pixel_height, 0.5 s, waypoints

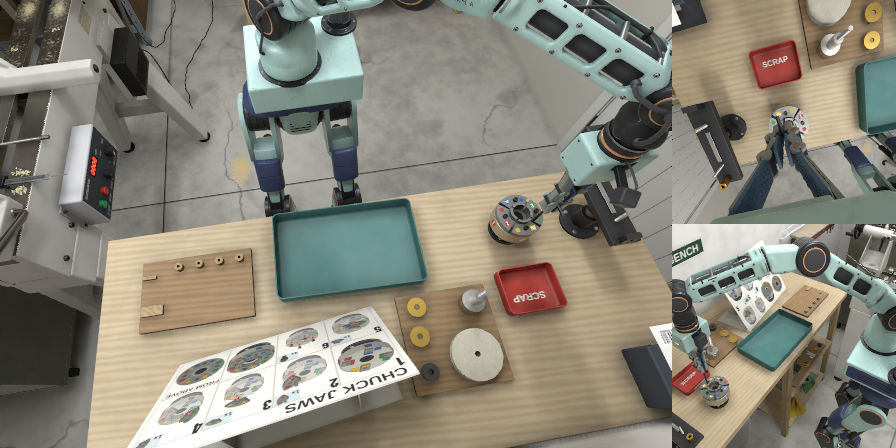R 398 620 318, -1 100 -1, -98 -1 -17, 4. Base. Camera 809, -2 91 41, 100 2 0

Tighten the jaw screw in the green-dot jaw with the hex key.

R558192189501378501496 B500500500
